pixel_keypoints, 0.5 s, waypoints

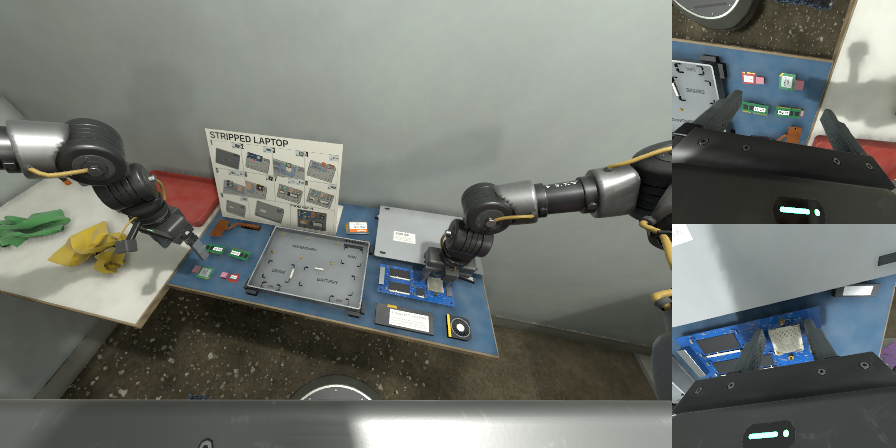R 287 155 669, 1 60 80, 98 16 -14, 55. L -388 63 594, 0 64 77, -95 -24 20, 110. Base. Head 0 50. Camera 641, 0 -64 -77

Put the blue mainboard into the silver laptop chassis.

R615547491590574490608580495 L320489500 B500500500 E500500
